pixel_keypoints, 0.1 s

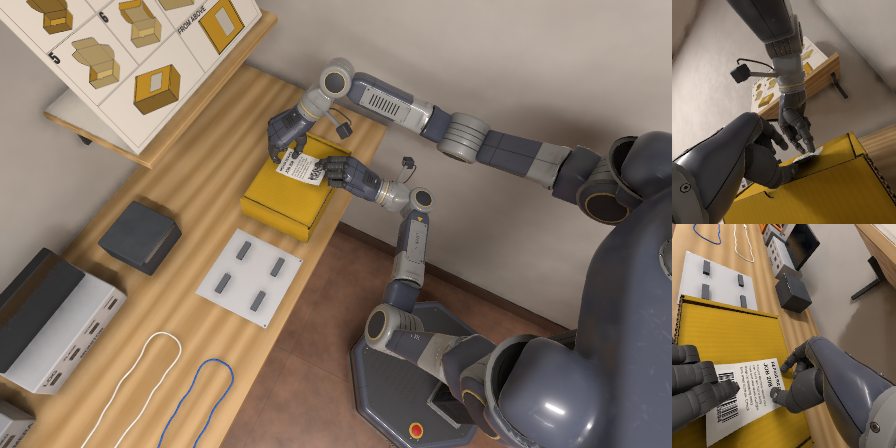R -120 -162 949, -14 40 90, -89 36 -30, 15, tips 16 26 125, 15 68 125, 7 43 74, -10 40 66, -21 39 59. L -30 -129 931, -88 -10 46, 37 45 81, 14, tips 16 -25 125, 15 -65 125, 7 -43 74, -10 -40 66, -21 -39 59. Base. Camera 889, 11 -43 -90

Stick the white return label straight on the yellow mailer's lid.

R451355507458398508442405506t499501500i499505501m500500500r500500500l500500500 L541426495497430498491415492t498500499i501500500m500500500r500500499l500500500 B500500500
